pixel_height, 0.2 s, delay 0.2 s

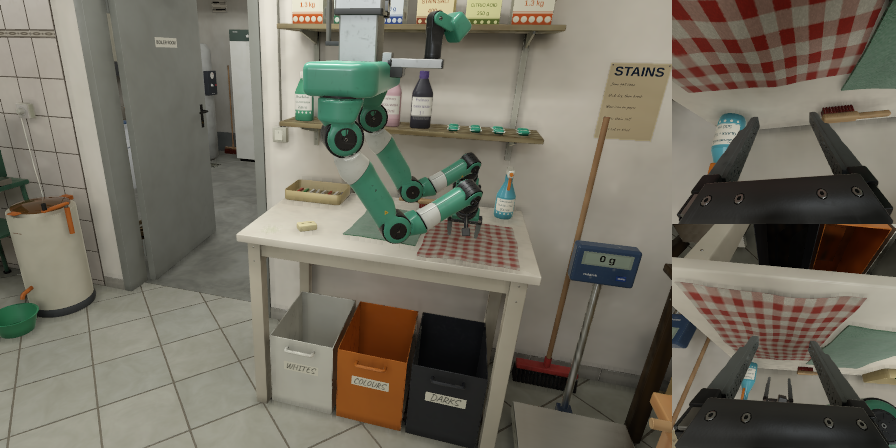R 437 558 1357, 19 77 61, -95 0 30, 74. L 542 559 1709, 19 78 59, -95 0 30, 74. Base. Camera 666, 1 37 93, 100 -2 0

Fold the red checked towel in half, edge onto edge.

R468247051502501499500 L470212051503503499500 B500500500
